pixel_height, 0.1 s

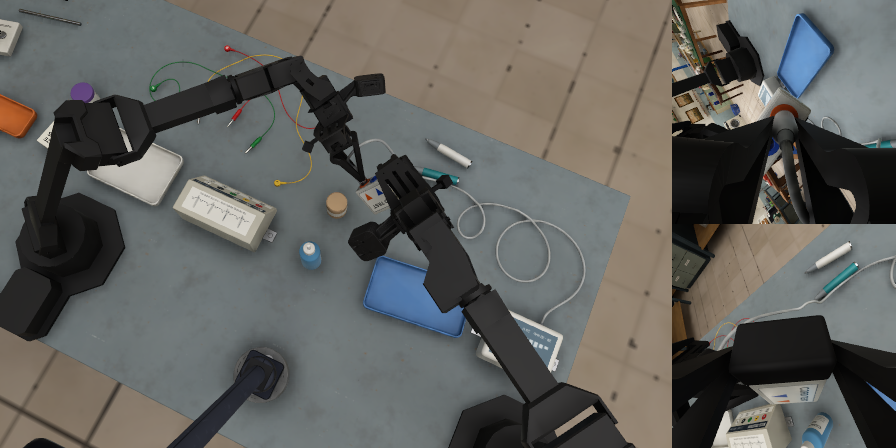R 115 863 318, -5 78 62, 59 52 -61, 58. L 44 893 345, 52 56 -64, -1 76 65, 15. Camera 1106, 0 96 27, 100 0 0

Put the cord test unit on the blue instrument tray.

R405181244500500499489 L360172213499500498490
